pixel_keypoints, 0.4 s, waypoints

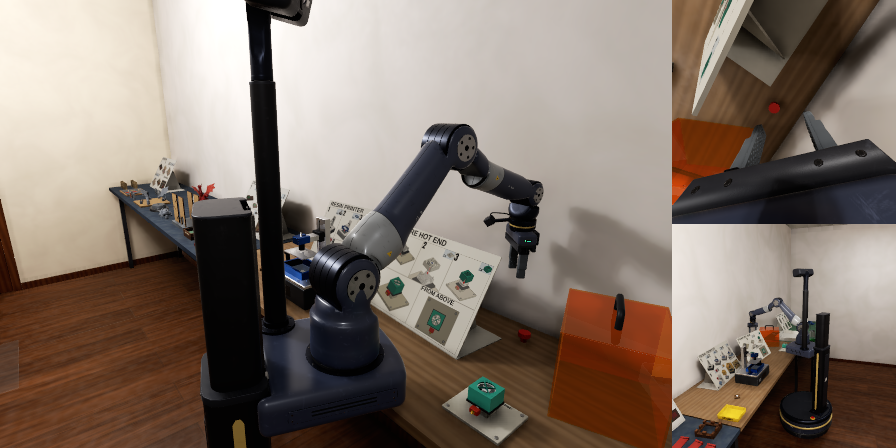R 514 128 1139, 3 95 31, 9 -31 95, 57. Base. Camera 649, -1 -96 -27

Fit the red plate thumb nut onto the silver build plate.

R694557498686624501691608489 B500500500
